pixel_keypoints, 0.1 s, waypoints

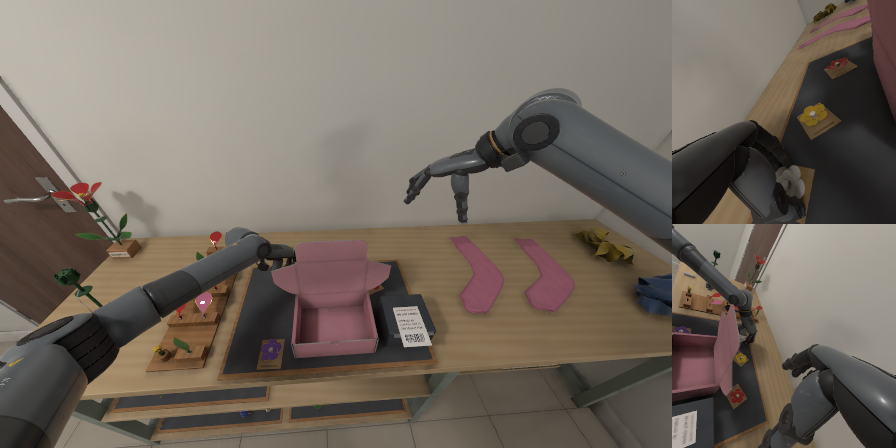R 219 -39 494, 0 79 62, -74 -41 53, 96, tips 17 -13 122, 29 106 123, 6 107 125, -18 107 121. L -165 168 779, 4 82 58, -71 43 -56, 43, tips 17 -8 124, 25 -63 125, 6 -71 124, -14 -61 121. Base. Camera 639, 0 -79 -61

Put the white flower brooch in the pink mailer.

R605409549612498546567470536t500508501i499492501m500491500r500492500 L445530497445575502457564491t500496500i500502500m500501500r500500500 B500500500
